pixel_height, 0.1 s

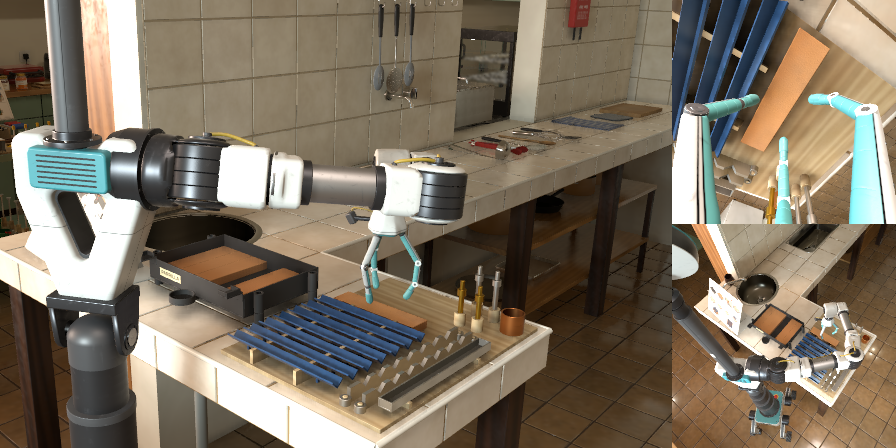R 124 678 1602, 0 100 0, 67 0 74, 85, tips 0 -49 199, 42 24 199, -43 24 199. Base. Camera 743, 1 31 95, 100 -2 0

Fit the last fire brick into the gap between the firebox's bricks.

R382295056500500500501t500500500i500500500 B500500500
